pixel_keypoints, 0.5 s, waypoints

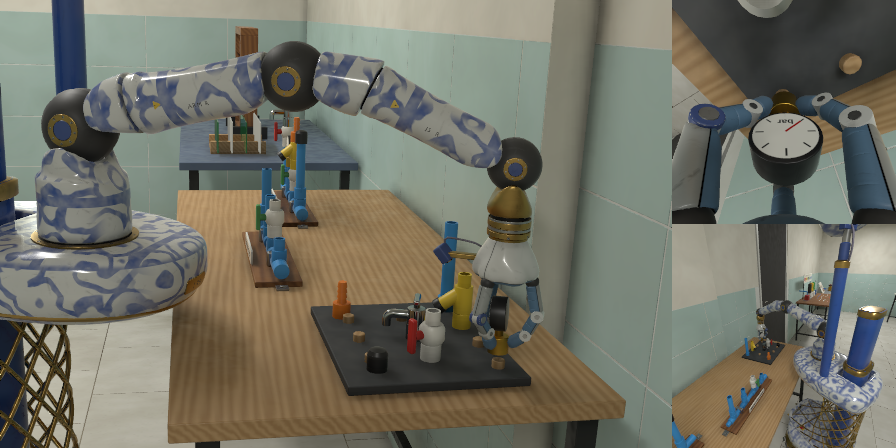R 235 162 1183, -3 97 26, 75 -15 64, 23, tips 0 -20 145, 18 11 146, -16 8 145. Base. Camera 1259, 3 -97 -25

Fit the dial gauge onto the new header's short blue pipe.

R627474554615592558628586549t500519491i476485484m523489486 B500500500
